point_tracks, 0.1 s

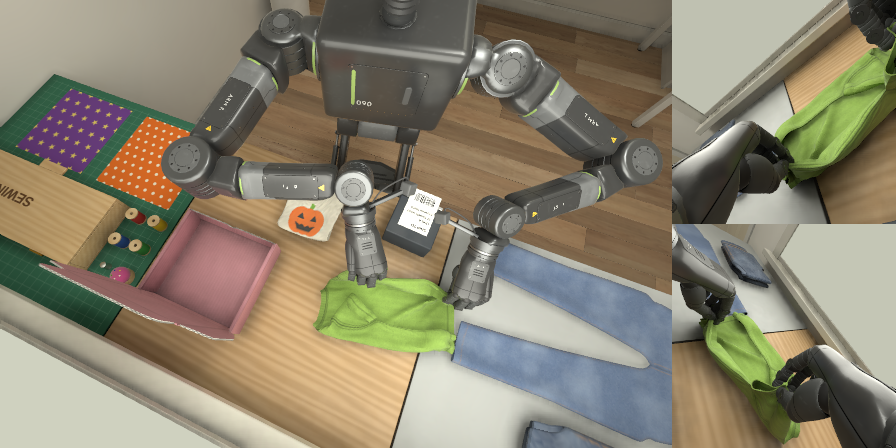R 77 102 674, 3 45 89, 23 87 -45, 0, tips 16 49 120, 25 56 125, 3 55 124, -13 52 122, -28 53 109. L 268 167 714, -4 52 85, 29 -81 51, 0, tips 15 -55 118, 22 -58 127, 4 -47 122, -13 -48 122, -27 -50 110. Base. Camera 779, -1 -37 -93
0: (374.5, 248.2, 0.567)
1: (368.5, 264.5, 0.679)
2: (371.0, 272.9, 0.670)
3: (0.016, 0.049, 0.120)
4: (0.025, 0.056, 0.125)
5: (0.003, 0.055, 0.124)
6: (-0.013, 0.052, 0.122)
7: (-0.028, 0.053, 0.109)
10: (470.4, 274.8, 0.612)
11: (449.4, 290.2, 0.719)
12: (448.5, 298.1, 0.709)
13: (0.015, -0.055, 0.118)
14: (0.022, -0.058, 0.127)
15: (0.004, -0.047, 0.122)
16: (-0.013, -0.048, 0.122)
17: (-0.027, -0.050, 0.110)
base: (0.000, 0.000, 0.000)

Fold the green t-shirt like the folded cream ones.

0: (369.8, 253.8, 0.567)
1: (364.8, 270.6, 0.677)
2: (367.2, 279.0, 0.668)
3: (0.019, 0.070, 0.107)
4: (0.020, 0.039, 0.117)
5: (0.004, 0.047, 0.120)
7: (-0.028, 0.054, 0.109)
10: (473.0, 275.8, 0.610)
11: (451.5, 291.9, 0.717)
12: (450.6, 299.7, 0.706)
13: (0.019, -0.073, 0.108)
14: (0.020, -0.033, 0.116)
15: (0.004, -0.044, 0.121)
16: (-0.013, -0.049, 0.122)
